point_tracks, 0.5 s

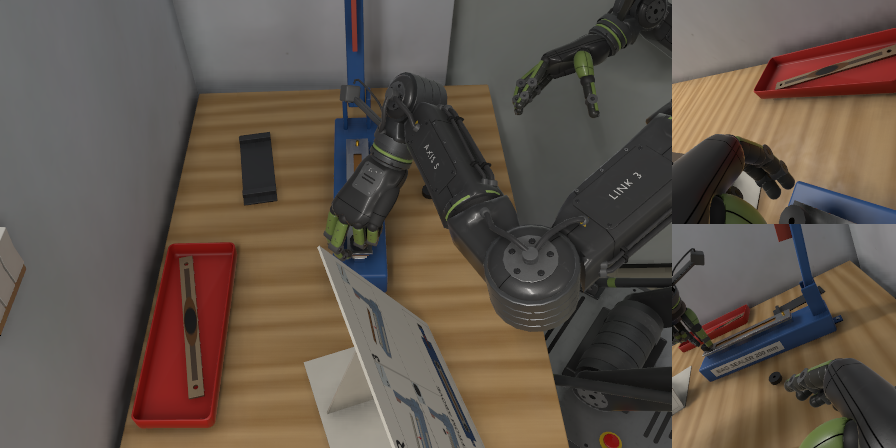R 364 -193 1045, -22 96 -16, -93 -16 32, 96, tips 15 -12 123, 21 106 124, 4 106 125, -13 107 122, -28 104 102. L 31 17 938, 5 63 77, 68 -59 43, 48, tips 15 -15 125, 24 -78 125, 6 -78 125, -10 -40 66, -22 -39 60. Base. Camera 839, -5 -63 -78
0: (566.7, 39.6, 1.064)
1: (592.4, 109.7, 1.027)
2: (519.1, 102.7, 1.064)
3: (0.015, -0.012, 0.123)
4: (0.021, 0.106, 0.124)
5: (0.004, 0.106, 0.125)
6: (-0.013, 0.107, 0.122)
7: (-0.028, 0.104, 0.102)
10: (353.9, 179.0, 0.845)
11: (371.0, 220.9, 0.953)
12: (340.4, 248.1, 0.924)
13: (0.015, -0.015, 0.125)
14: (0.024, -0.078, 0.125)
15: (0.006, -0.078, 0.125)
16: (-0.010, -0.040, 0.066)
17: (-0.022, -0.039, 0.060)
base: (0.000, 0.000, 0.000)

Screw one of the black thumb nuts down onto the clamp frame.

0: (566.8, 39.6, 1.064)
1: (592.5, 109.8, 1.027)
2: (519.2, 102.7, 1.063)
10: (354.6, 183.5, 0.853)
11: (368.3, 227.6, 0.957)
12: (344.7, 248.6, 0.934)
13: (0.015, -0.023, 0.125)
14: (0.024, -0.069, 0.125)
15: (0.007, -0.069, 0.125)
16: (-0.010, -0.039, 0.066)
17: (-0.021, -0.039, 0.060)
